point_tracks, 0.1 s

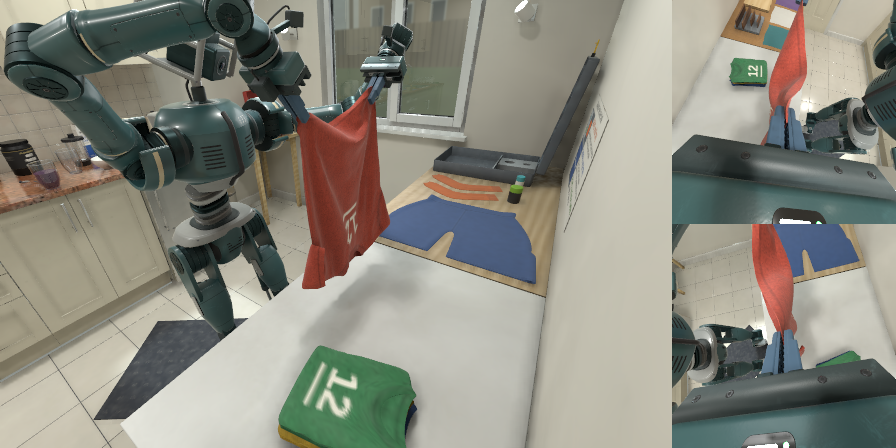R -69 -214 588, 37 43 83, 83 25 -50, 3. L 88 -329 785, -41 88 -22, -82 -26 51, 3. Base. Camera 1460, -3 -87 -49
0: (265.5, 60.6, 0.489)
1: (295.3, 113.7, 0.594)
2: (304.4, 114.5, 0.582)
10: (385.9, 62.1, 0.812)
11: (364.9, 97.1, 0.791)
12: (372.5, 97.5, 0.780)
base: (0.000, 0.000, 0.000)

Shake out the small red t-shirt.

0: (262.9, 59.6, 0.489)
1: (292.8, 112.7, 0.595)
2: (302.9, 113.6, 0.582)
10: (384.4, 61.3, 0.811)
11: (363.8, 96.4, 0.791)
12: (370.7, 96.7, 0.780)
base: (-0.030, -0.013, 0.000)
